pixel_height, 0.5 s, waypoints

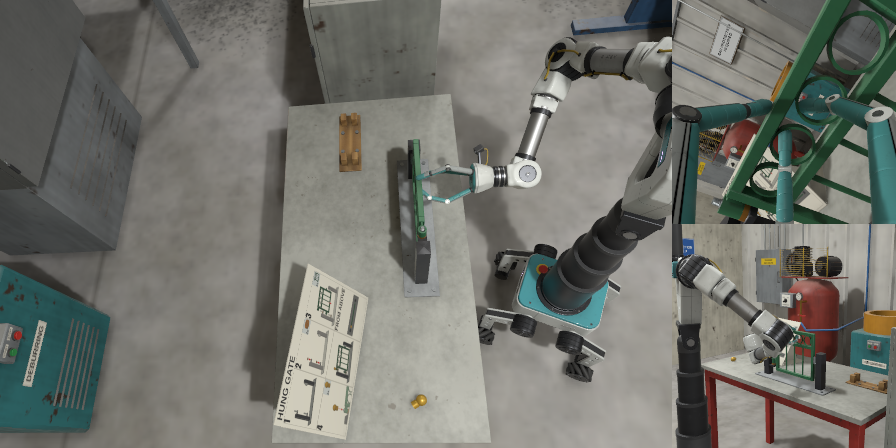R 80 1283 712, -100 0 -1, 0 100 -5, 30, tips 0 -20 199, 19 13 199, -17 11 198. Base. Camera 1554, -11 90 42, 99 13 0

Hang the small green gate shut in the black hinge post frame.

R419181269500500500506t500497500i503502500m497502500 B500500500
